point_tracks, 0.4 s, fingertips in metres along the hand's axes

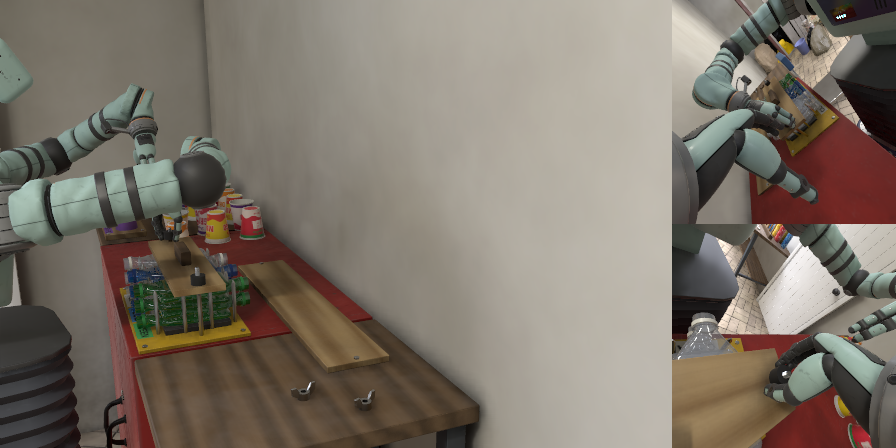R -356 25 1501, 2 97 24, -84 -12 54, 25, tips 14 20 104, 18 56 105, 4 58 104. L -429 -90 1597, 2 97 25, -44 -21 87, 81, tips 13 10 103, 18 -89 104, 3 -89 106. Base. Camera 506, -2 -97 -25
0: (163.8, 179.4, 1.471)
1: (175.7, 236.1, 1.489)
2: (160.8, 233.4, 1.513)
3 thumb: (0.014, 0.020, 0.104)
4 index: (0.018, 0.056, 0.105)
5 middle: (0.004, 0.058, 0.104)
10: (141.3, 130.4, 1.567)
11: (141.6, 179.7, 1.641)
12: (150.8, 187.1, 1.553)
13 thumb: (0.013, 0.010, 0.103)
14 index: (0.018, -0.089, 0.104)
15 middle: (0.003, -0.089, 0.106)
base: (0.000, 0.000, 0.000)

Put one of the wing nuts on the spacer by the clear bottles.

0: (163.3, 175.4, 1.469)
1: (178.2, 232.8, 1.481)
2: (157.6, 229.1, 1.515)
3 thumb: (0.013, 0.011, 0.104)
4 index: (0.018, 0.066, 0.105)
5 middle: (0.004, 0.066, 0.105)
10: (141.3, 130.5, 1.567)
11: (141.5, 179.7, 1.641)
12: (150.7, 187.1, 1.553)
13 thumb: (0.013, 0.010, 0.104)
15 middle: (0.003, -0.089, 0.105)
